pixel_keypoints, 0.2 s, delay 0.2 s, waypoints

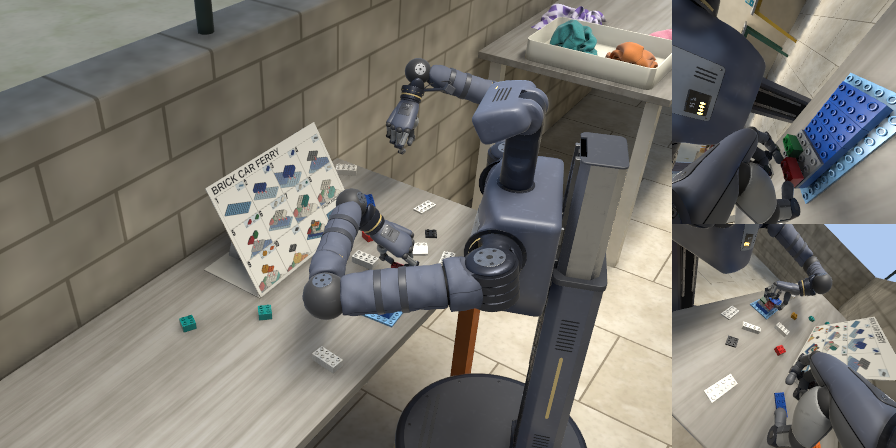R 197 -209 2070, 0 82 57, -43 52 -74, 21, tips 17 22 106, 17 72 108, 7 44 74, -10 40 66, -21 39 60. L 160 103 1821, 21 56 80, -86 -28 42, 16, tips 18 -25 107, 17 -67 108, 6 -45 63, -10 -43 56, -22 -42 51. Base. Camera 1177, 0 -82 -57

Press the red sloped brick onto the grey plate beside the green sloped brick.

R571331500570385498567392502t500500500i500500500m500500500r500500500l500500500 L556523501559560499566563503t501483492i503516492m500500500r500500500l500500500 B500500501
